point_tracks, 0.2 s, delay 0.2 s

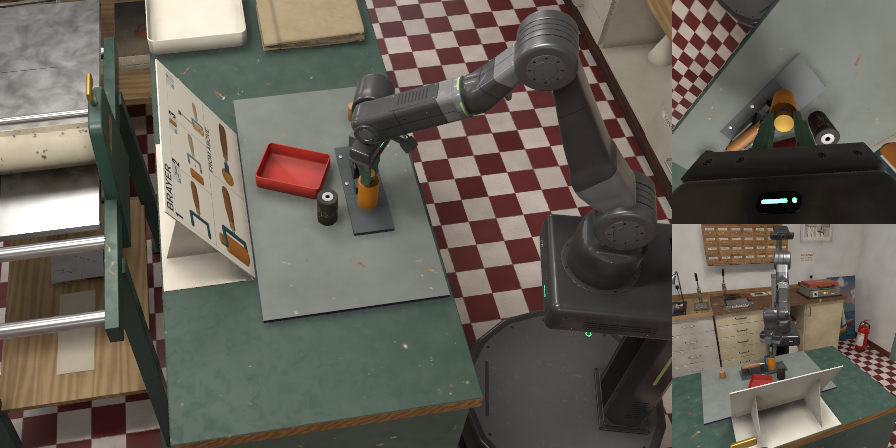R 72 -107 1805, -1 61 79, -47 70 -54, 26. Base. Camera 1492, 1 -60 -80
0: (370.8, 134.4, 1.710)
1: (373.2, 166.0, 1.818)
2: (363.6, 180.2, 1.793)
base: (0.000, 0.000, 0.000)

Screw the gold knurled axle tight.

0: (370.7, 134.3, 1.710)
1: (372.9, 172.3, 1.807)
2: (363.8, 173.7, 1.804)
